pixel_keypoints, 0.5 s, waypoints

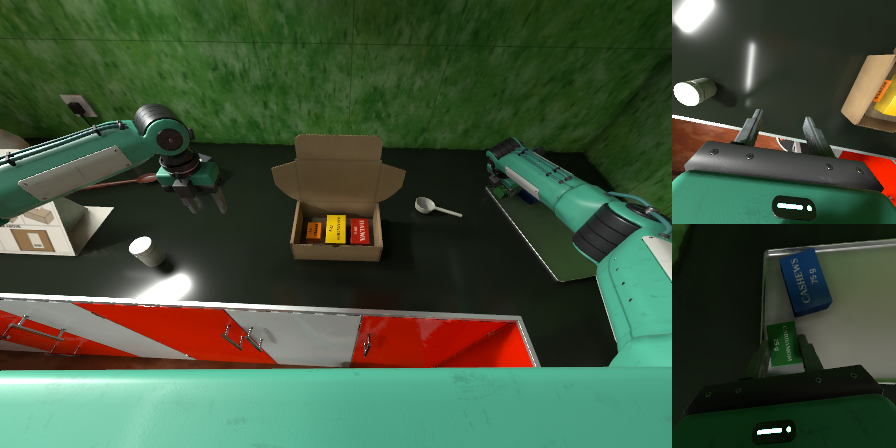R 591 -124 886, 53 36 77, 33 75 -58, 41. L -311 -41 620, 0 61 79, 100 0 1, 60. Base. Head 0 52. Camera 654, 0 -61 -79

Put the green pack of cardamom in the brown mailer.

R677395422670419430682433435 L350416500 B500500500
